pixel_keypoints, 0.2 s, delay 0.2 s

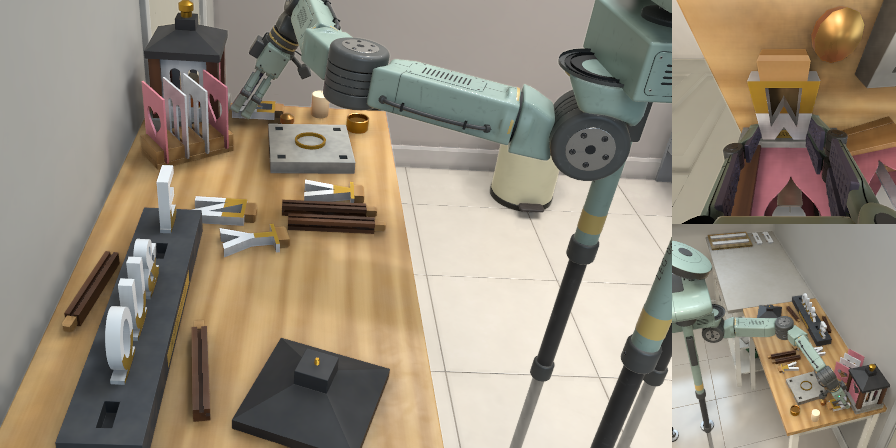R -194 -262 1537, -56 69 46, 1 56 -83, 57. Base. Camera 1489, 7 -83 -55

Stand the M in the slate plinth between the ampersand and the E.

R437230490410289488407308493 B500500500
